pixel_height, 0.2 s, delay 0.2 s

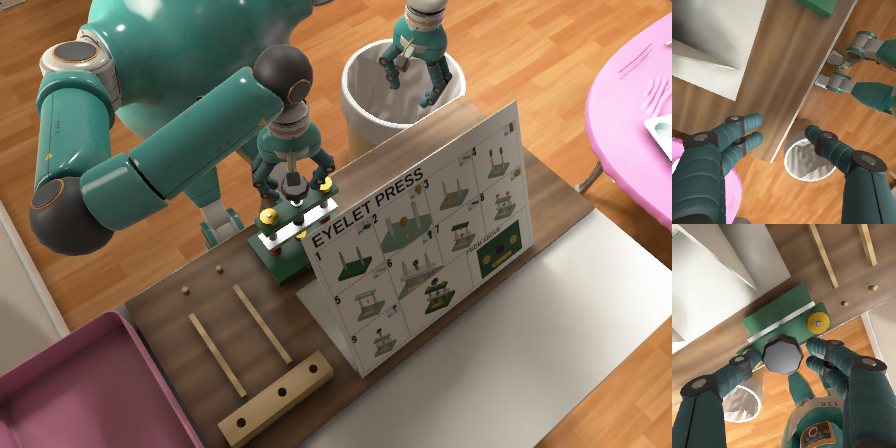R -63 695 478, -1 100 0, -99 -1 -17, 49, tips 0 -34 146, 12 33 146, -12 32 147. L 137 686 680, 0 100 0, -86 0 52, 46, tips 0 32 145, 12 -31 146, -12 -31 146. Base. Camera 900, 0 86 51, 100 -1 0

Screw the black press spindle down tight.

R294185205500502499491t500505500i500495500m500495500 L410088214500500500501t500499500i500500500m500500500
